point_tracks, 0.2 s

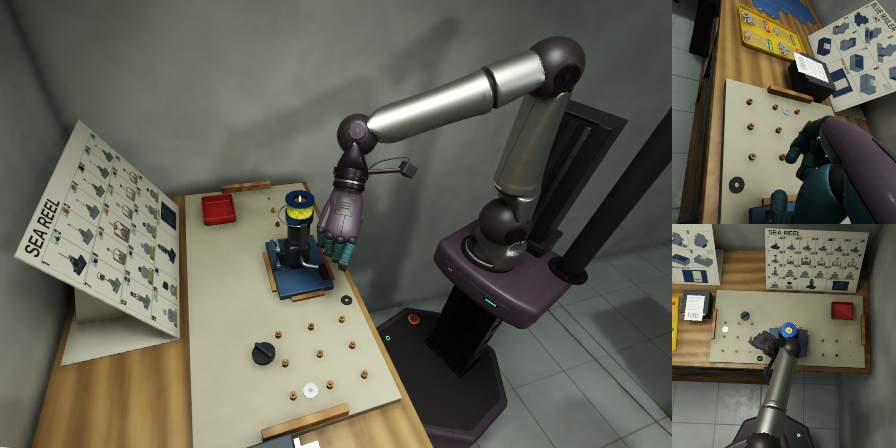R 19 68 687, -6 77 64, -20 62 -76, 18, tips 17 24 107, 17 70 108, 7 44 74, -10 40 66, -21 39 60. Base. Camera 1484, 9 -76 -64
0: (350.1, 209.4, 0.610)
1: (346.3, 251.2, 0.701)
2: (342.8, 264.7, 0.672)
3: (0.017, 0.024, 0.107)
4: (0.017, 0.070, 0.108)
5: (0.007, 0.044, 0.074)
6: (-0.010, 0.040, 0.066)
7: (-0.021, 0.039, 0.060)
base: (0.000, 0.000, 0.000)

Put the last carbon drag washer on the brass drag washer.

0: (353.4, 238.8, 0.640)
1: (347.9, 274.7, 0.731)
2: (347.8, 289.1, 0.702)
6: (-0.010, 0.040, 0.065)
